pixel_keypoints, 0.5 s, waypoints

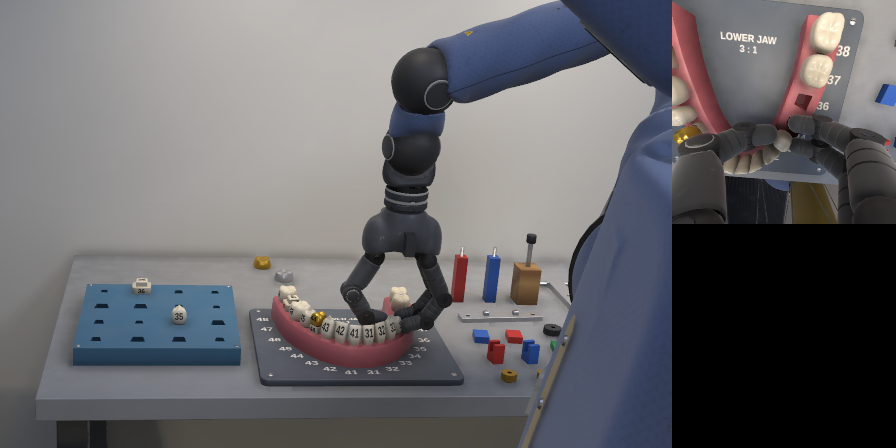R 81 146 1491, -8 95 30, 98 2 19, 12, tips 0 -19 159, 15 14 159, -15 17 161. Base. Camera 1420, 7 -95 -30

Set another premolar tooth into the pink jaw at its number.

R564529499543648499567648500t500498500i500502500m500501500 B500500500
